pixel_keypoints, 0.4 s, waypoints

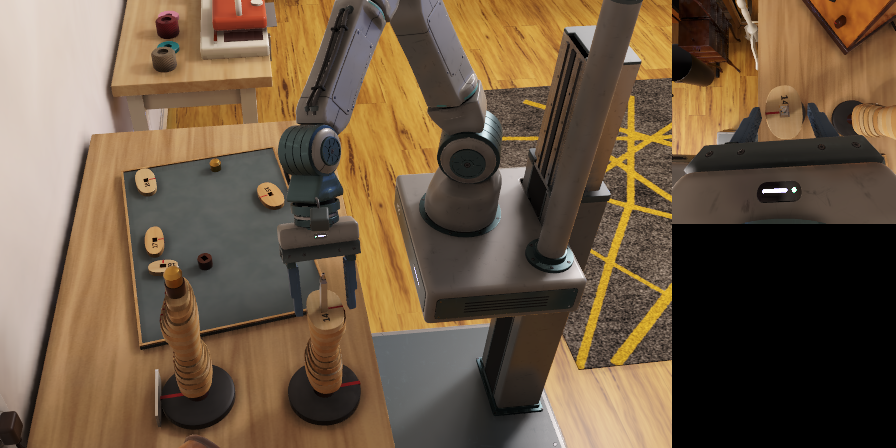R -16 115 1051, 9 97 22, -98 13 -16, 67. Base. Camera 1014, 1 -74 -67

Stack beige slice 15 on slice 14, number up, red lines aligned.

R470444516507553522451568519 B500500500
